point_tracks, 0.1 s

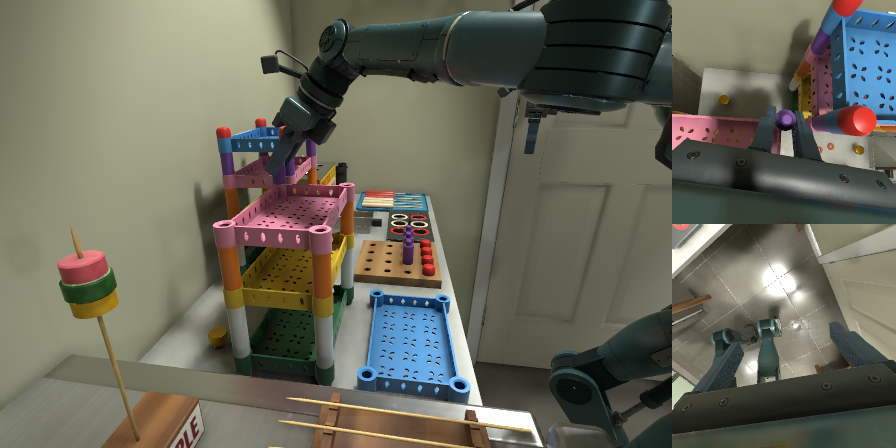R 499 -202 900, 2 93 36, 48 -33 82, 110. L -98 -99 590, -54 70 47, 32 -35 88, 21. Base. Camera 379, -2 -93 -36
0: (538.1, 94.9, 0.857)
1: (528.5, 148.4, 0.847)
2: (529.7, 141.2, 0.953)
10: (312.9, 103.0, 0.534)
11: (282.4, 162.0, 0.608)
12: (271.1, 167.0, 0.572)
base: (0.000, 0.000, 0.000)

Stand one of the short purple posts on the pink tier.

0: (538.0, 94.9, 0.857)
1: (528.4, 148.4, 0.847)
2: (529.7, 141.2, 0.953)
10: (311.5, 103.1, 0.534)
11: (283.7, 161.8, 0.615)
12: (268.2, 168.6, 0.565)
